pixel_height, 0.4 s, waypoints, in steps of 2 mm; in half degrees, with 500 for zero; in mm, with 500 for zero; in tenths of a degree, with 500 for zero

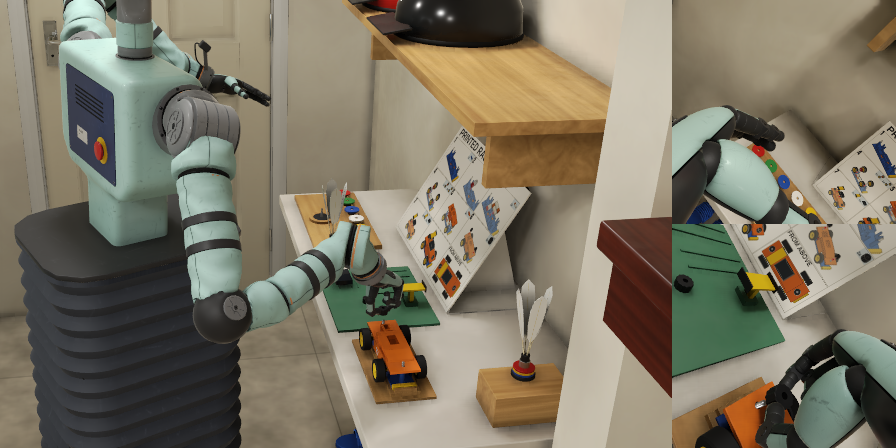R 120 874 1490, -1 100 1, 81 0 58, 7, tips 15 25 90, 15 51 92, 5 38 53. L -169 642 2087, 80 26 -54, -45 -34 -83, 81, tips 13 10 103, 18 -89 104, 3 -89 105. Base. Camera 1747, 1 42 91, 100 -3 0

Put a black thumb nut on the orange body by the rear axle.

R383315434500500500493t501505498i501494497m500500500 L255097553500500500500 B500500500
